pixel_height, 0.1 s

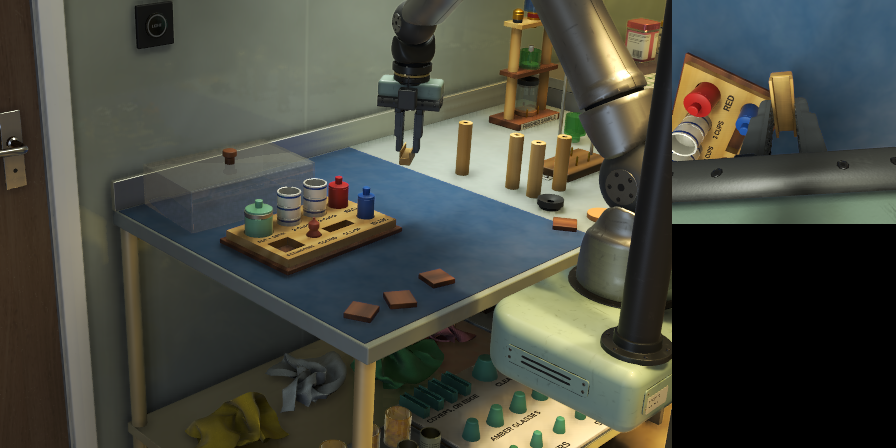R 145 589 1774, 0 100 0, 97 0 -23, 19. Camera 738, 1 39 92, 100 -3 0

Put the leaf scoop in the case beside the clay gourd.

R385148150500516500496
